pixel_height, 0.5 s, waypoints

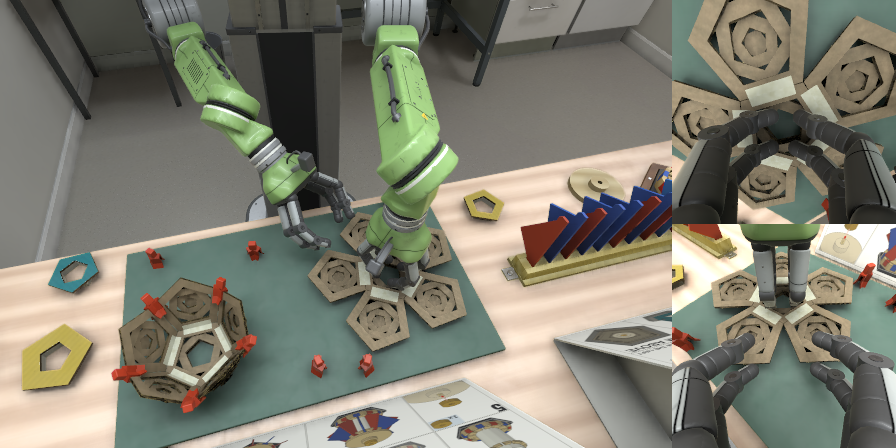R -4 546 395, 63 64 -43, -56 -1 -83, 56, tips 18 -36 146, 18 36 146, -18 36 146, -18 -36 146. L 98 574 328, 0 100 0, -83 0 55, 13, tips 18 16 145, 18 -13 144, -18 -13 144, -18 13 144. Base. Camera 609, 1 80 59, 100 -1 0

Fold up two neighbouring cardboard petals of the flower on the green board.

R329228059500500500499t500501500i500500500m500500500r500500500 L389269034500500500518t500508503i500491503m500491502r500509503
